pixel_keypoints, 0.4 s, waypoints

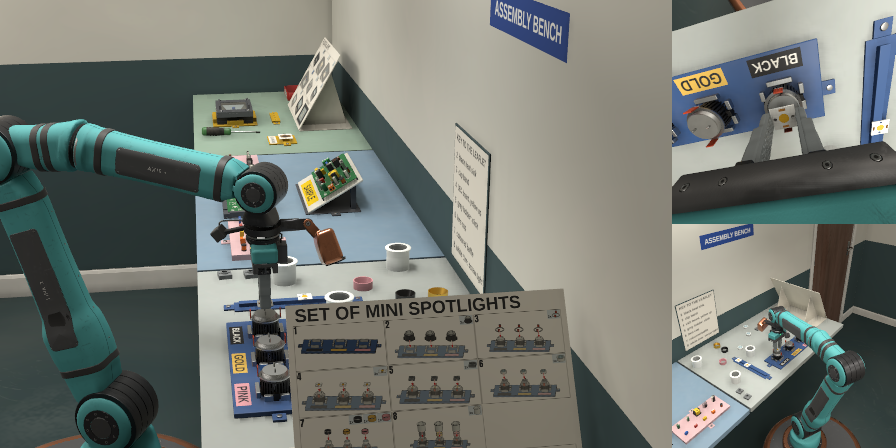R -137 144 1957, 1 94 33, -13 -33 94, 29. Base. Camera 858, -1 -95 -33

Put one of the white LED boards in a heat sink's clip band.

R427527501429620503428607499 B500500500
